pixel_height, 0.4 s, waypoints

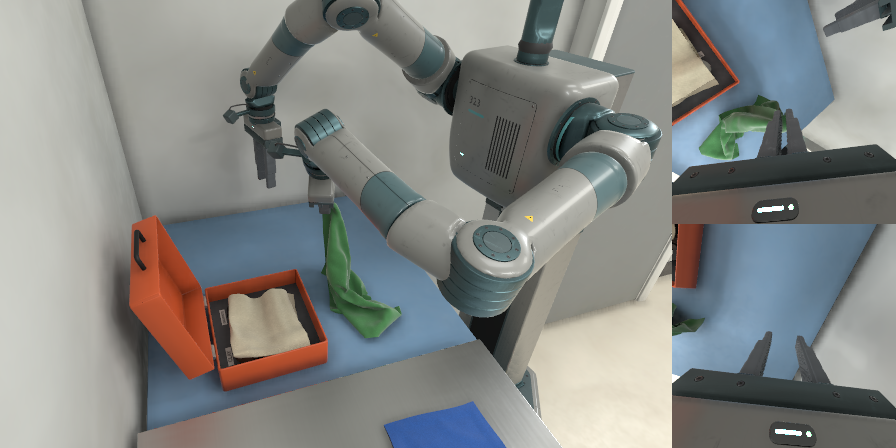R -176 580 1047, 0 100 0, -54 0 84, 44. L -15 521 823, 2 85 52, 3 -52 85, 9. Base. Camera 749, 1 57 82, 100 -2 0

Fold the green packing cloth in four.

R266178168500500500500 L318212176498491500498 B500500500
